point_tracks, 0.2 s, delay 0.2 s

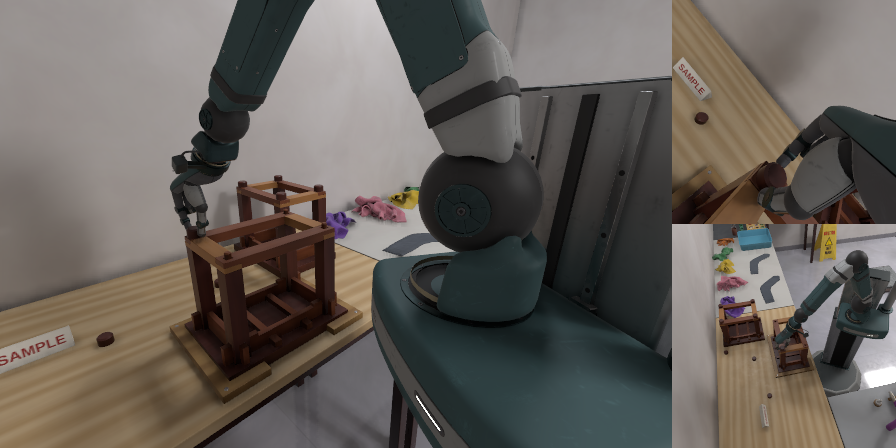R -282 6 643, -1 94 34, -82 -20 54, 17, tips 15 24 125, 15 67 125, 7 45 63. Base. Camera 1267, 0 -94 -33
0: (183.9, 165.6, 0.602)
1: (198.7, 228.0, 0.633)
2: (187.7, 224.2, 0.653)
3: (0.015, 0.024, 0.125)
4: (0.015, 0.067, 0.125)
5: (0.007, 0.045, 0.063)
base: (0.000, 0.000, 0.000)

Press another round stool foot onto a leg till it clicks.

0: (184.0, 165.4, 0.602)
1: (200.0, 228.3, 0.631)
2: (186.8, 223.7, 0.655)
3: (0.015, 0.019, 0.125)
4: (0.015, 0.074, 0.125)
5: (0.006, 0.045, 0.070)
